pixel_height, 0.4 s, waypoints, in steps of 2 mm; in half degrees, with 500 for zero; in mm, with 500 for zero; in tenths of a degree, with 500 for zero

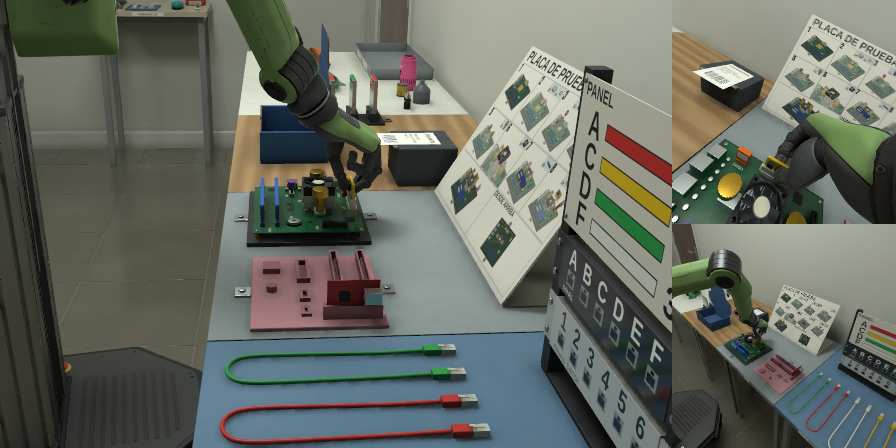R 33 408 1136, -2 99 17, 99 -1 15, 4, tips 15 37 124, 24 56 125, 6 55 124, -10 43 56. Base. Camera 1273, 1 39 92, 100 -2 0

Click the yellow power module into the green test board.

R349182432499502500496t503533484i497486494m498483490r500500501 B500500500
